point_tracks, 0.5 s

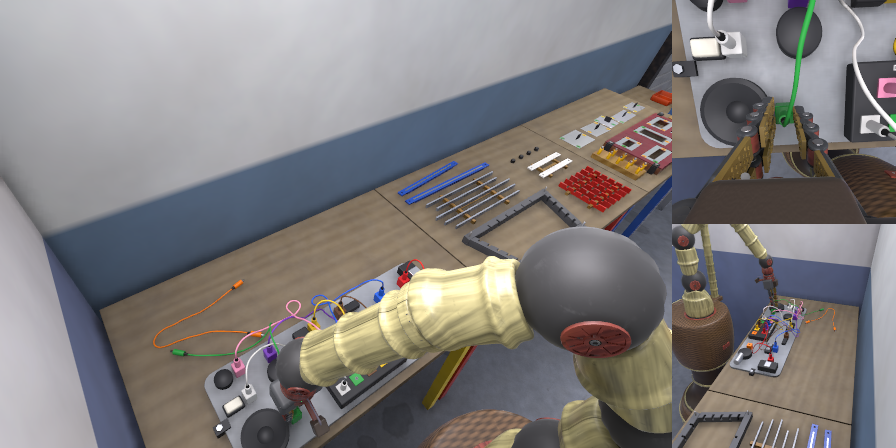R -93 388 822, -14 60 79, 81 -39 44, 23. Base. Camera 1755, 6 -71 -70
0: (295.1, 389.6, 0.727)
1: (283.1, 409.6, 0.813)
2: (300.3, 397.9, 0.831)
base: (0.000, 0.000, 0.000)

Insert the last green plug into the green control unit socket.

0: (289.0, 371.5, 0.660)
1: (271.6, 389.0, 0.750)
2: (294.8, 381.0, 0.767)
